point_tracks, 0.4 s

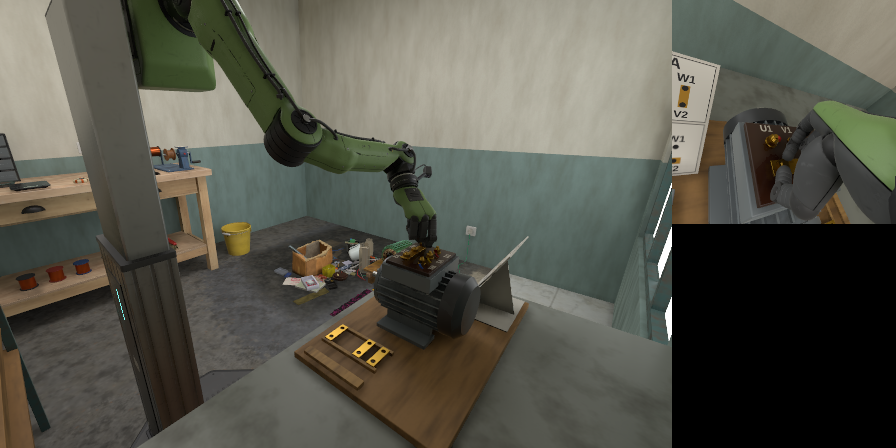R 196 53 711, 5 96 26, 20 24 -95, 2, tips 18 35 105, 18 59 107, 6 45 62, -10 43 56. Base. Camera 469, -1 -95 -32
0: (421.1, 194.4, 0.680)
1: (417.9, 244.5, 0.721)
2: (422.4, 247.5, 0.700)
3: (0.018, 0.035, 0.105)
4: (0.018, 0.059, 0.107)
5: (0.006, 0.045, 0.062)
6: (-0.010, 0.043, 0.056)
base: (0.000, 0.000, 0.000)

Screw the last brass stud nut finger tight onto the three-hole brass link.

0: (417.4, 194.1, 0.688)
1: (420.5, 244.6, 0.721)
2: (420.4, 247.2, 0.702)
3: (0.018, 0.038, 0.104)
4: (0.020, 0.052, 0.104)
